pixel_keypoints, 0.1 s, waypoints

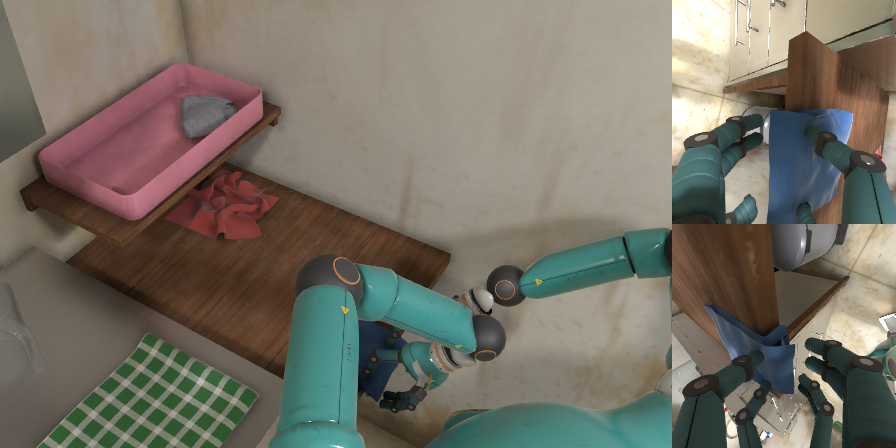R 125 237 1262, -74 55 39, 64 75 16, 45, tips 0 -31 145, 12 31 147, -12 31 147. L 74 289 1204, -68 47 57, -65 -74 -16, 46, tips 0 32 145, 12 -31 147, -12 -31 146. Base. Camera 1848, 2 -73 -68

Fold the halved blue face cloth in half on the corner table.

R617641500553667501578709502t500496500i500505500m500505500 L591705500527717499554763501t500506500i500495500m500495500 B500500500
